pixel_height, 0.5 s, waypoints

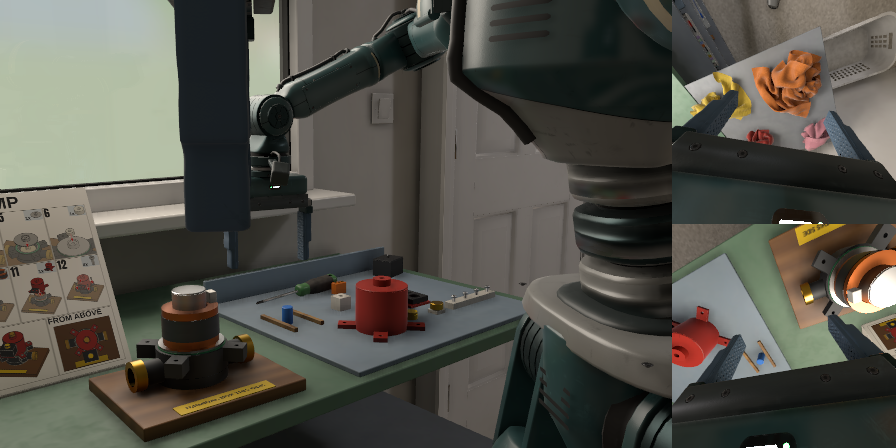R -102 218 980, 0 100 0, -86 -1 -51, 106. L -47 28 277, 0 100 0, 12 0 -99, 110. Base. Camera 393, 0 17 99, 100 0 0

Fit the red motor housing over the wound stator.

R351255150500432500500 L224175365 B500500500
